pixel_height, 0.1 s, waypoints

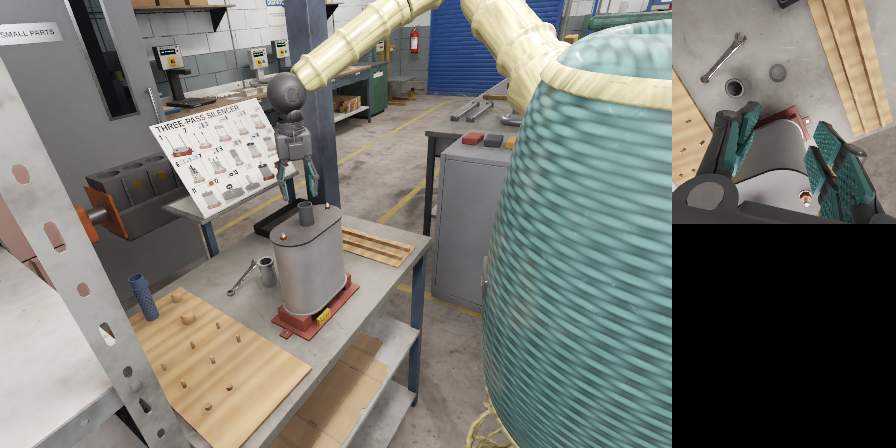R -120 361 829, -1 100 0, 97 1 23, 60. Base. Camera 627, -4 49 87, 100 7 0

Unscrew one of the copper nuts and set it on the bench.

R314175317500527499500 B500500500
